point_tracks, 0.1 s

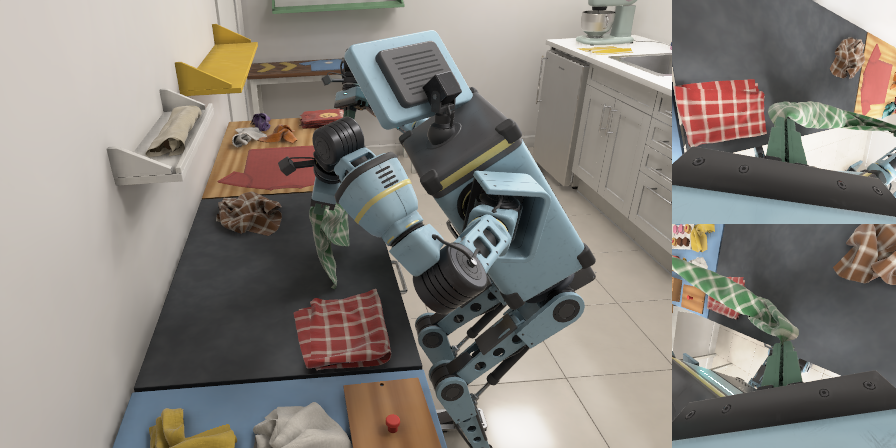R 30 -263 1565, -16 99 -3, -52 -5 85, 2. L -34 -35 1141, -18 54 82, 12 -82 56, 2. Base. Camera 1600, -4 -88 -46
0: (352.0, 90.5, 1.569)
1: (347.6, 131.1, 1.556)
2: (343.5, 131.8, 1.575)
10: (328.6, 170.6, 1.042)
11: (319.3, 201.9, 1.147)
12: (317.9, 210.2, 1.134)
base: (0.000, 0.000, 0.000)

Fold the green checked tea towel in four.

0: (350.9, 98.3, 1.575)
1: (346.8, 139.3, 1.568)
2: (342.9, 139.6, 1.584)
10: (326.4, 179.8, 1.056)
11: (318.2, 212.7, 1.157)
12: (317.3, 220.2, 1.146)
